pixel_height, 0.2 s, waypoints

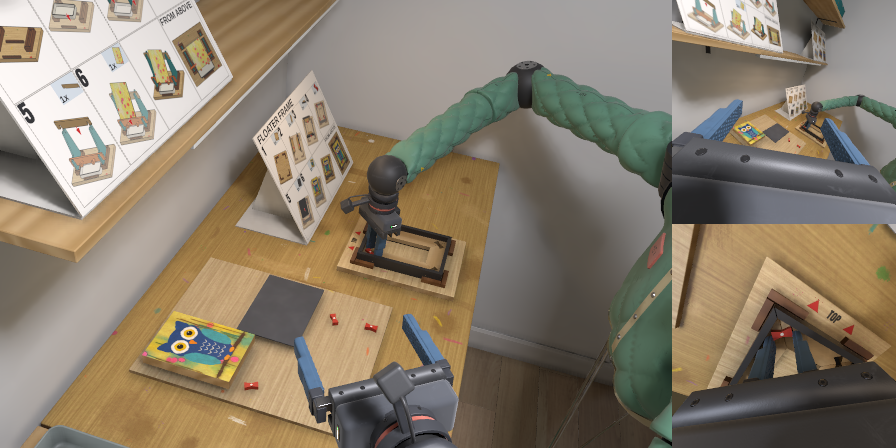R 187 965 1204, 0 100 0, -48 0 88, 25. L 72 501 470, -30 7 95, 95 -6 31, 110. Base. Camera 1008, 6 60 80, 100 -10 0

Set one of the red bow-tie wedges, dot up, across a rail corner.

R373247043500500500515 L357339507 B500500500
